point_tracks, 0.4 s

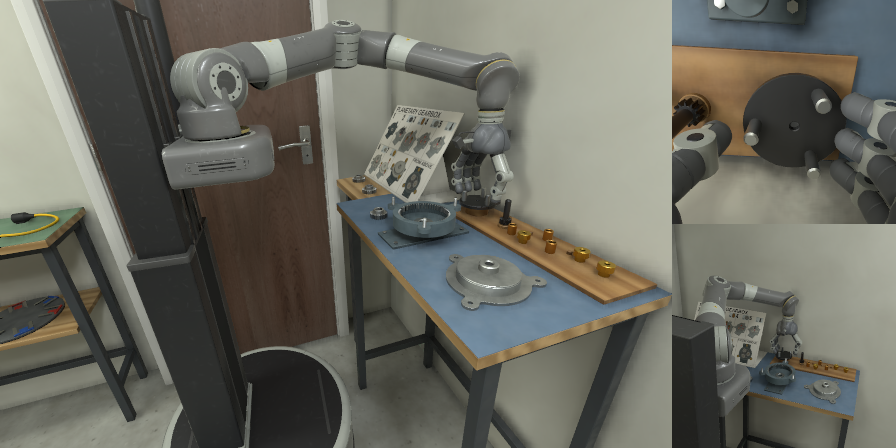R 392 -93 874, 7 91 41, -29 -37 88, 83, tips 0 -54 176, 30 52 178, 0 52 178, -30 52 178. Camera 372, -7 -91 -41
0: (486.0, 143.7, 0.825)
1: (494.4, 194.3, 0.828)
2: (467.9, 183.6, 0.919)
3: (0.000, -0.054, 0.176)
4: (0.030, 0.052, 0.178)
5: (0.000, 0.052, 0.178)
6: (-0.030, 0.052, 0.178)

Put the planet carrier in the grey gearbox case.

0: (485.7, 145.1, 0.826)
1: (494.0, 195.5, 0.830)
2: (468.0, 184.9, 0.920)
3: (0.000, -0.053, 0.176)
4: (0.030, 0.050, 0.178)
5: (0.000, 0.050, 0.178)
6: (-0.030, 0.050, 0.178)
